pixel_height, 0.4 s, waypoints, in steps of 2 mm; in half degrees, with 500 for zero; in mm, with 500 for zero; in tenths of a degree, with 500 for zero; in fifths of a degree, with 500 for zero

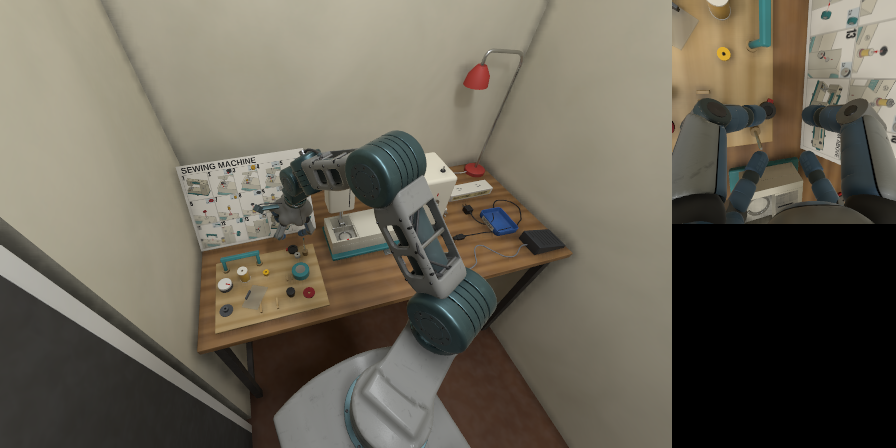R -146 667 610, -22 94 27, 47 -14 87, 62, tips 0 -41 157, 40 0 158, 0 40 158, -41 0 158. Base. Head -26 47. Camera 1537, 0 74 68, 100 0 0

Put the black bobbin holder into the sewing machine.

R282239391465542479499t500500501i500500500m500500500r500500500
